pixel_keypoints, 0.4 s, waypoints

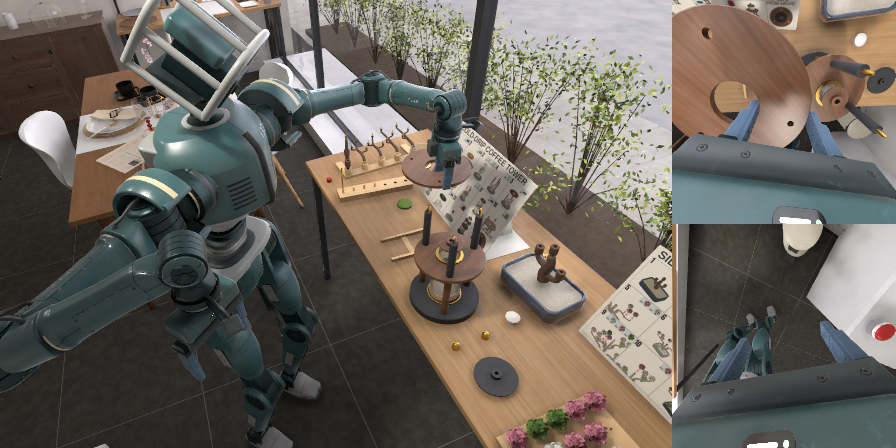R -192 204 734, 7 75 65, -51 59 -63, 97. L 286 -126 1185, 8 75 66, 10 65 -75, 65. Base. Camera 1053, -7 -75 -66

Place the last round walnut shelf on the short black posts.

R365612500 L626418401623493410618464407 B500500500
